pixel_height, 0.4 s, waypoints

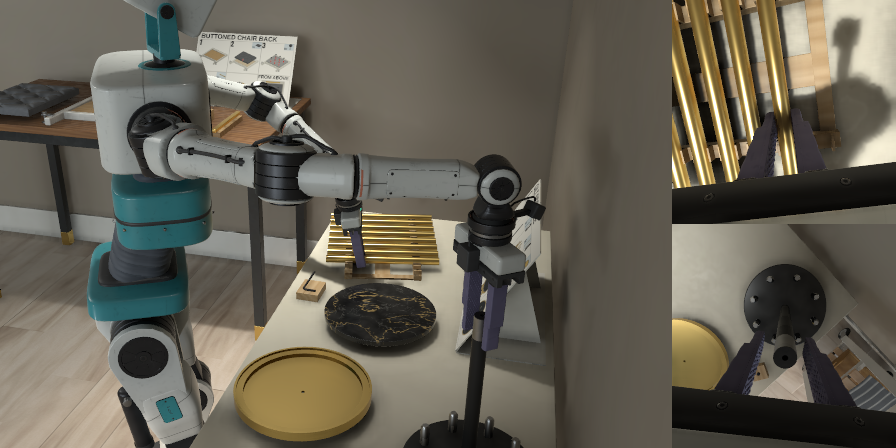R 230 641 979, 0 100 1, 35 1 -94, 50. L 70 905 1728, 18 98 10, -5 11 -99, 19. Base. Camera 930, 0 42 91, 100 0 0

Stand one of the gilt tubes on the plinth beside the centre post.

R476290352502480498500 L361235096504482507481 B500500500
